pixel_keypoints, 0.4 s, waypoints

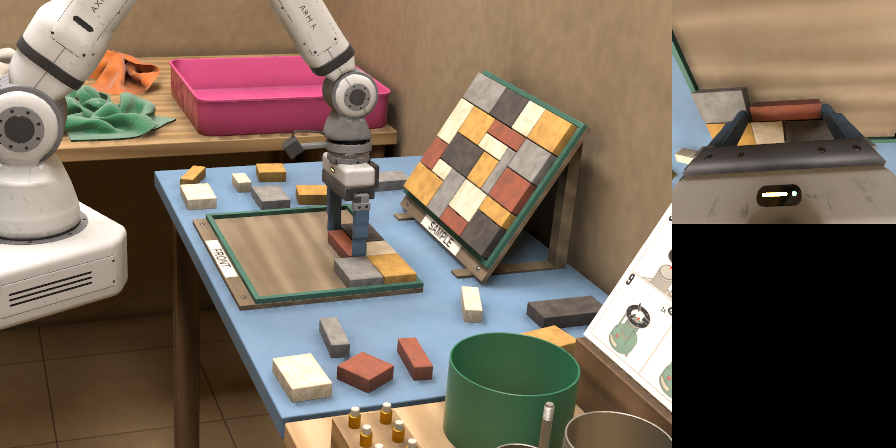R 16 18 1642, -2 95 31, -32 -30 90, 106. Camera 661, 5 -93 -37

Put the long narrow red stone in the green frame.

R512404498524537500498500497
